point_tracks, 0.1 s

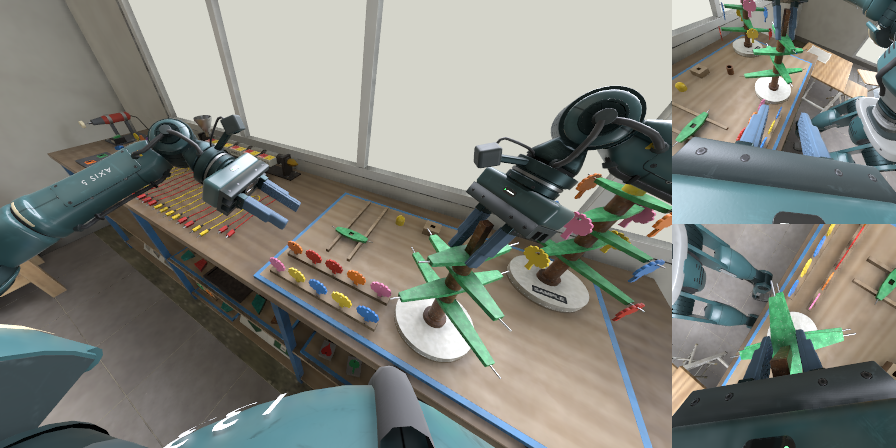R 210 43 362, -39 76 51, -23 -62 75, 33. L -86 -20 393, 84 53 11, -29 62 -73, 42. Base. Camera 526, 0 -77 -64
0: (526.7, 186.6, 0.300)
1: (476.5, 261.9, 0.342)
2: (454.7, 238.6, 0.382)
10: (224.4, 173.2, 0.379)
11: (277.1, 222.3, 0.370)
12: (293.2, 201.7, 0.415)
base: (0.000, 0.000, 0.000)

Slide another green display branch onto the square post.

0: (526.7, 186.6, 0.300)
1: (469.5, 254.4, 0.353)
2: (460.8, 245.1, 0.369)
10: (224.5, 173.1, 0.379)
11: (277.2, 222.2, 0.370)
12: (293.3, 201.7, 0.415)
